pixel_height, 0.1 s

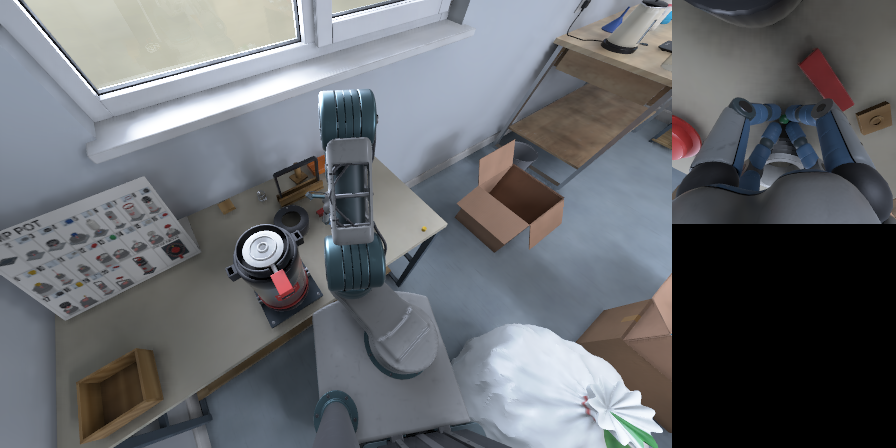R 4 768 512, 0 100 0, 76 0 65, 17, tips 0 -19 158, 17 0 157, 0 17 157, -18 0 157. Base. Camera 786, 0 84 54, 100 0 0

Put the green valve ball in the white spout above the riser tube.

R336219018500500500493t500505500i496500500m500496500r504500500 B500500500
